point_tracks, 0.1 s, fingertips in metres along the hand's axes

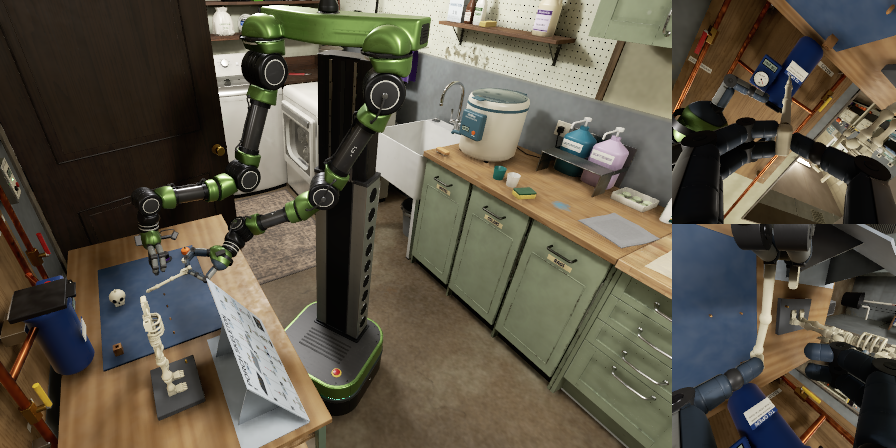R -571 160 1238, 26 96 -10, 52 -23 -82, 39, tips 0 -29 130, 12 28 130, -12 28 131. L -496 152 1275, -84 33 -43, 48 83 -30, 8, tips 0 12 128, 12 -13 130, -12 -13 130. Base. Camera 1069, 2 -83 -55
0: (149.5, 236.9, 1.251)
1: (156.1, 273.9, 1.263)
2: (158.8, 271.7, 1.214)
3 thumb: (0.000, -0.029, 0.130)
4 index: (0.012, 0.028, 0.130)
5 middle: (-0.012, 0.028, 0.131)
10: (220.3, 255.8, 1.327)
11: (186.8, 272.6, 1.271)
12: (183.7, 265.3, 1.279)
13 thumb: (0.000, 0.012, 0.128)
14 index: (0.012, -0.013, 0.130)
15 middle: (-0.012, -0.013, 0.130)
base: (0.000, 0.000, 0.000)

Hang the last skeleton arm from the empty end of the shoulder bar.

0: (149.6, 236.8, 1.250)
1: (156.1, 273.8, 1.263)
2: (158.8, 271.6, 1.214)
10: (226.7, 250.4, 1.315)
11: (193.7, 266.6, 1.249)
12: (191.2, 261.1, 1.251)
13 thumb: (0.000, 0.001, 0.122)
14 index: (0.012, -0.002, 0.124)
15 middle: (-0.012, -0.002, 0.123)
